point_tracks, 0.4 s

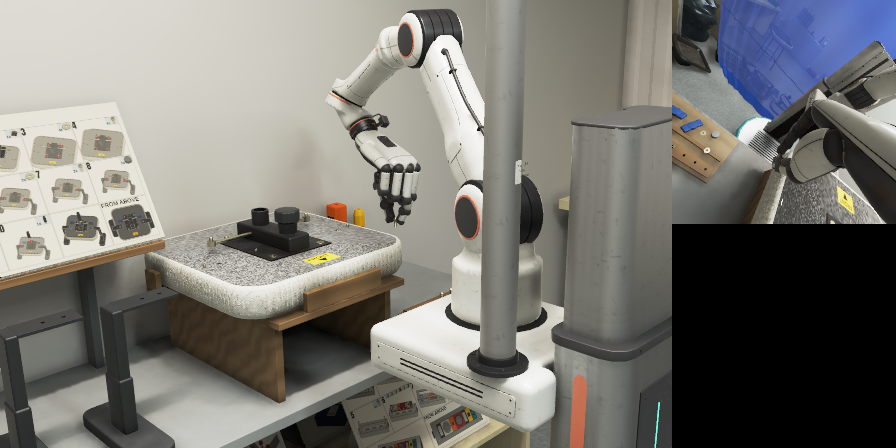R 135 -20 1773, 0 98 18, 71 13 -69, 0, tips 22 52 177, 23 79 179, 9 63 94, -15 59 84, -31 57 76. Base. Camera 748, -3 -96 -27
0: (395.7, 160.9, 1.751)
1: (391.4, 213.5, 1.779)
2: (398.2, 214.5, 1.766)
3: (0.022, 0.052, 0.177)
4: (0.023, 0.079, 0.179)
5: (0.009, 0.063, 0.094)
6: (-0.015, 0.059, 0.084)
7: (-0.031, 0.057, 0.076)
base: (0.000, 0.000, 0.000)

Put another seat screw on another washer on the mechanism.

0: (373.6, 151.9, 1.666)
1: (369.5, 207.5, 1.692)
2: (376.5, 208.4, 1.678)
3: (0.022, 0.057, 0.175)
4: (0.024, 0.074, 0.177)
6: (-0.014, 0.059, 0.084)
7: (-0.030, 0.057, 0.076)
